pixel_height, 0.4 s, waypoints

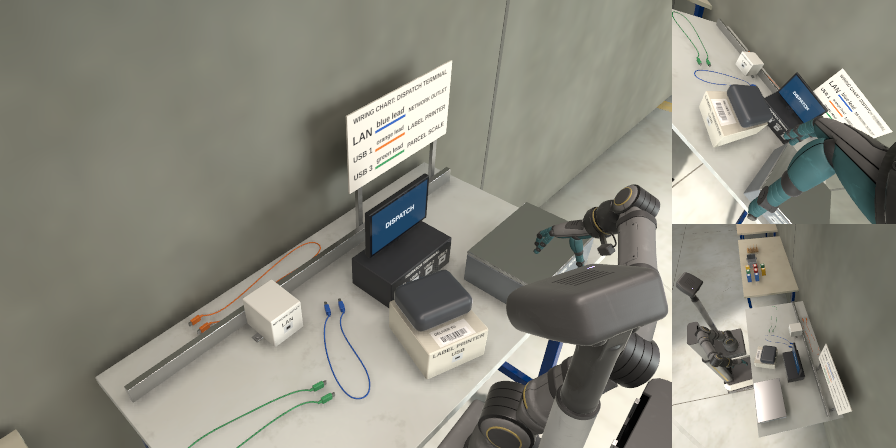R 445 896 933, 0 100 0, -76 0 65, 81, tips 13 -10 103, 18 89 104, 3 90 105. Base. Camera 1219, -3 64 77, 100 4 0

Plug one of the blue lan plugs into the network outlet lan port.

R559257324 B511468454
